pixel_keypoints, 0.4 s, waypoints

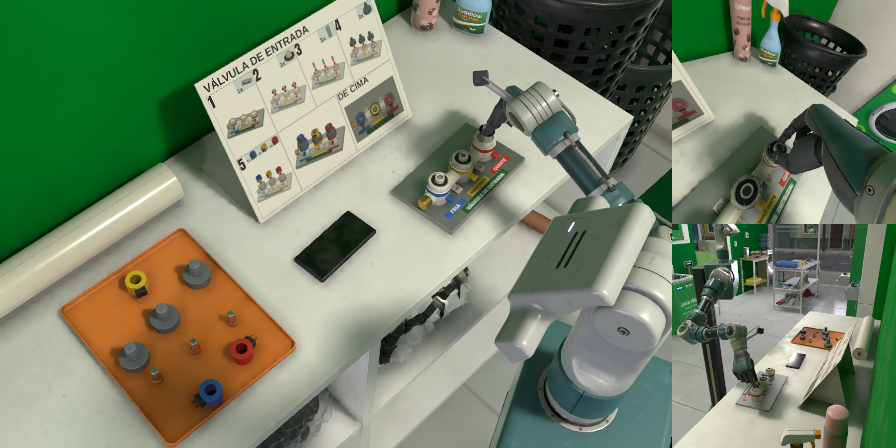R 302 -194 1524, -32 42 85, 44 -73 53, 6, tips 16 31 125, 16 60 126, 6 44 69, -10 41 61, -22 40 55. Base. Camera 2127, 1 -58 -81

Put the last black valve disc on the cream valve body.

R683305506650362507653352505t501506499i501496499m500500500r500500501l501500501 B500499500
